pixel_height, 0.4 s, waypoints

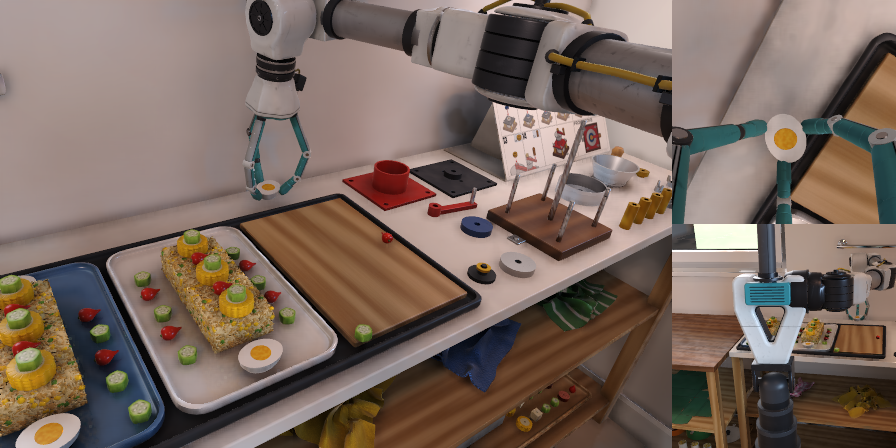R -86 414 805, -5 100 8, 57 10 -82, 40, tips 0 -26 199, 23 13 200, -24 14 199. Camera 458, 4 51 86, 100 -9 0

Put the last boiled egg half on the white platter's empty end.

R241188058516427502485t500503499i493496498m505498499
